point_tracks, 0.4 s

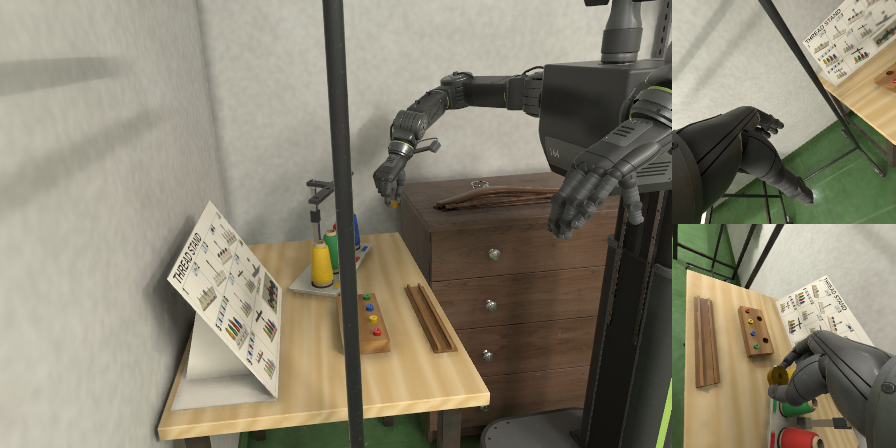R 142 -54 1207, 6 93 35, -67 30 -68, 13, tips 12 21 104, 13 55 105, 5 38 53, -8 35 47, -18 35 43. L 297 -4 552, 6 93 35, 99 -11 11, 81, tips 13 10 103, 18 -89 104, 3 -89 105, -11 -90 102, -24 -88 86. Base. Camera 605, -6 -93 -35
0: (391.0, 154.0, 1.164)
1: (395.6, 199.6, 1.218)
2: (387.9, 203.0, 1.196)
3: (0.012, 0.021, 0.104)
4: (0.013, 0.055, 0.105)
5: (0.005, 0.038, 0.053)
6: (-0.008, 0.035, 0.047)
7: (-0.018, 0.035, 0.043)
10: (609.6, 113.2, 0.509)
11: (635.3, 215.1, 0.557)
12: (553.6, 224.4, 0.546)
13: (0.013, 0.010, 0.103)
14: (0.018, -0.089, 0.104)
15: (0.003, -0.089, 0.105)
16: (-0.011, -0.090, 0.102)
17: (-0.024, -0.088, 0.086)
base: (0.000, 0.000, 0.000)

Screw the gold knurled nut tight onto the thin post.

0: (352.1, 132.7, 1.190)
1: (357.1, 178.8, 1.238)
2: (351.9, 180.6, 1.225)
3: (0.014, 0.033, 0.101)
4: (0.014, 0.044, 0.102)
10: (609.4, 113.4, 0.509)
11: (635.2, 215.3, 0.557)
12: (553.4, 224.6, 0.546)
